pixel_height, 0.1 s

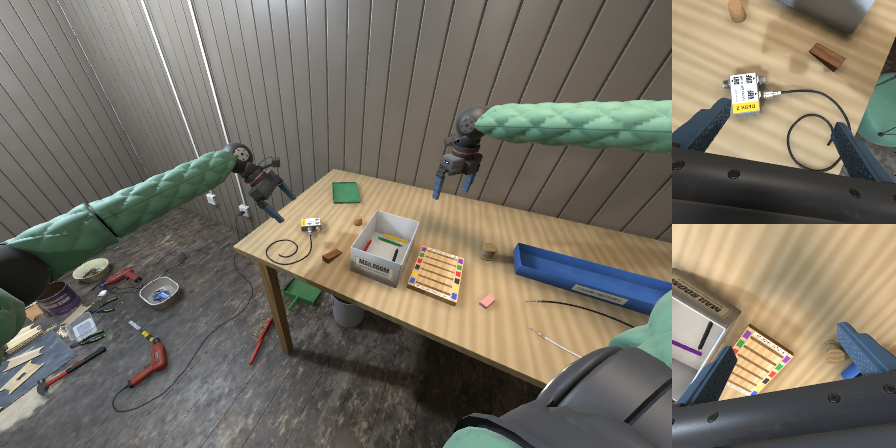R 368 373 670, 0 100 0, 93 0 37, 110. L -165 432 667, 60 80 -4, -20 10 -98, 110. Camera 567, 0 60 80, 100 0 0

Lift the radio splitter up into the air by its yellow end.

R450191194500500500500 L292207118496485491500
